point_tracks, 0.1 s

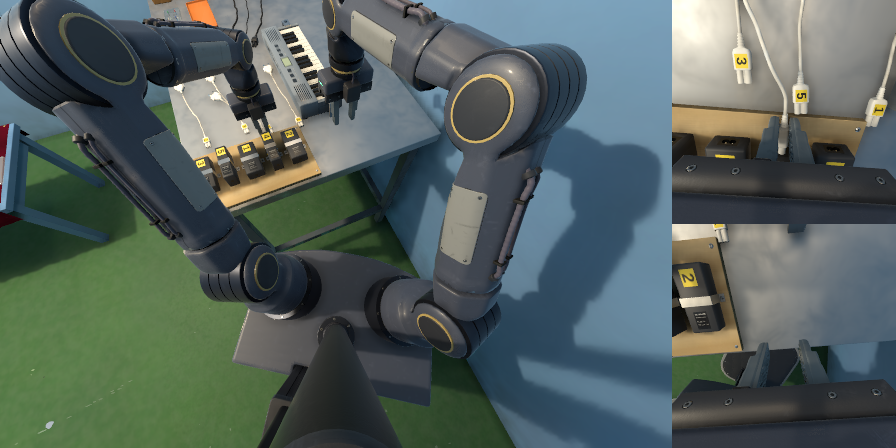R 20 -277 576, 0 36 93, 92 -37 15, 34. L -220 -287 679, 0 36 93, 92 -37 14, 11. Camera 570, 0 -36 -93
0: (344.8, 68.5, 0.464)
1: (333.1, 118.5, 0.572)
2: (352.2, 112.2, 0.580)
10: (247.9, 92.7, 0.567)
11: (267.2, 126.7, 0.681)
12: (257.4, 129.9, 0.677)

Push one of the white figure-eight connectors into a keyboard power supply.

0: (344.9, 68.5, 0.463)
1: (333.1, 118.5, 0.572)
2: (352.2, 112.2, 0.579)
10: (248.7, 95.1, 0.564)
11: (266.3, 129.6, 0.677)
12: (259.9, 131.7, 0.674)
